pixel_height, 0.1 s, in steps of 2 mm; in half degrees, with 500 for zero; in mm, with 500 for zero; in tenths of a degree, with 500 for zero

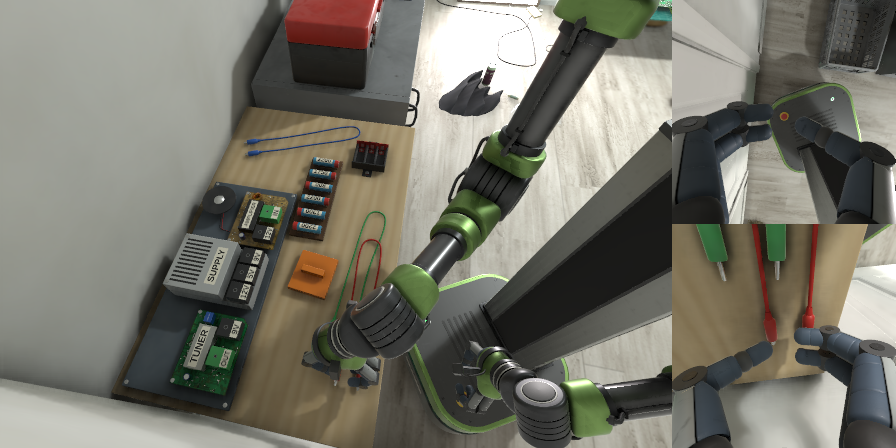R -5 710 104, 4 98 -22, 98 -8 -18, 20, tips 0 -20 129, 12 18 130, -12 18 130. L 245 843 116, -26 97 3, 13 0 99, 21, tips 0 19 130, 12 -19 130, -12 -19 130. Base. Camera 1585, -2 86 51, 100 3 0

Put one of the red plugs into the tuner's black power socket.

R340372436500501501501t500500500i500500500m500500500 L461378371500500500501t500501500i500500500m500500500 B500500500
